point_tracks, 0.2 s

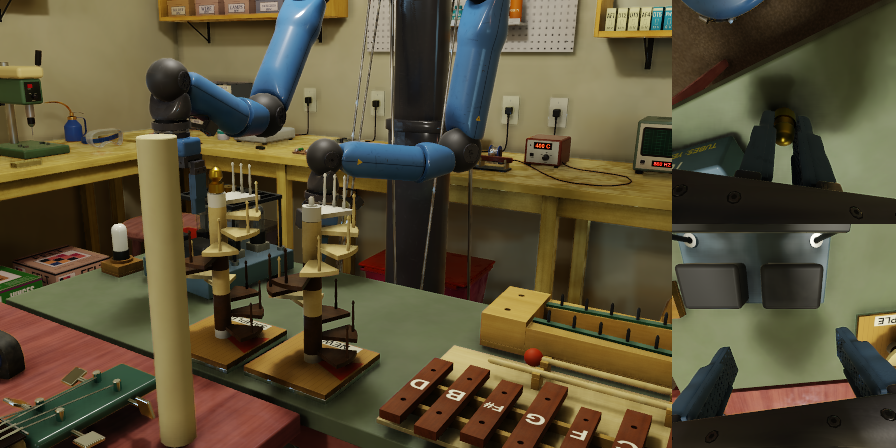R -296 -38 1182, 0 96 26, 87 13 -47, 94. L -44 82 1333, -10 97 22, 35 24 -90, 20. Camera 461, 0 -96 -26
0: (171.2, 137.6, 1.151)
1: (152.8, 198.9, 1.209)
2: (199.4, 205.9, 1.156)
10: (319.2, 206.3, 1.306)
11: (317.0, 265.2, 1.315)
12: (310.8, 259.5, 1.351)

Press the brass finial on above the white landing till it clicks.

10: (319.2, 206.0, 1.306)
11: (315.3, 263.5, 1.323)
12: (312.2, 260.6, 1.342)
